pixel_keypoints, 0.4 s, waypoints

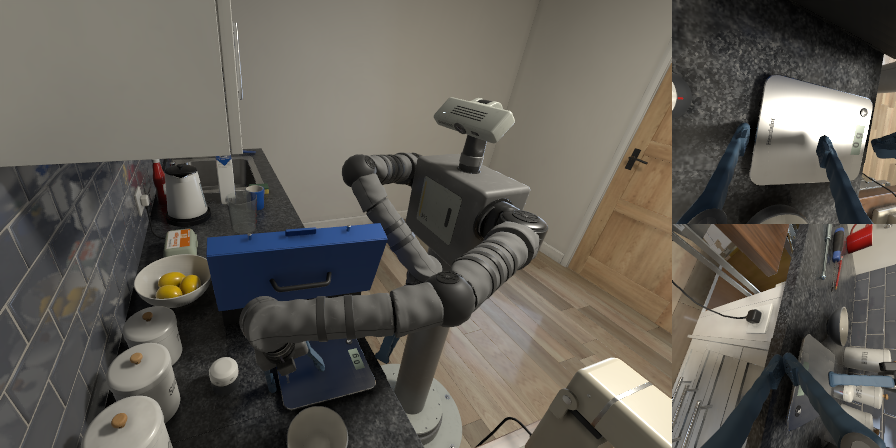R 120 338 840, -49 83 -26, -31 -45 -84, 0. L -94 350 769, 13 69 71, 93 -33 16, 104. Camera 1630, 6 -87 -49

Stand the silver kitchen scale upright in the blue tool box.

R566632498546695498545694498 L447690499485705500433738499
